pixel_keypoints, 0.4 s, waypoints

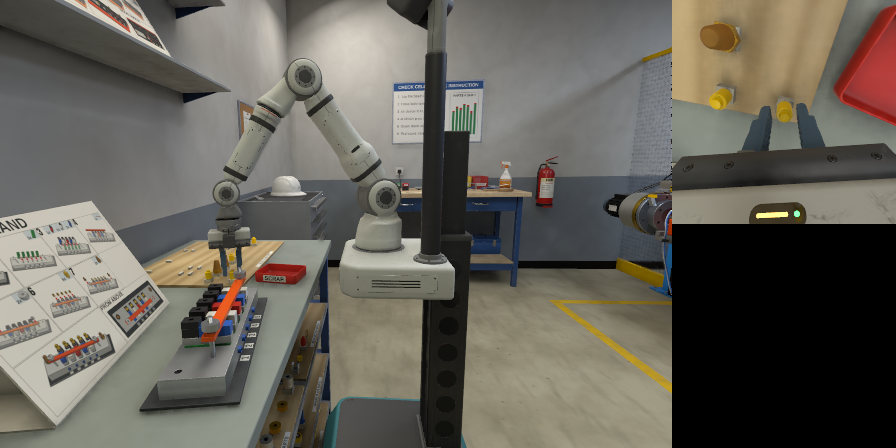R -296 134 1009, 2 98 18, 97 -6 23, 28. Base. Camera 347, -2 -98 -18

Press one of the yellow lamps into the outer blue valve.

R393511502387574502405571502 B500500500
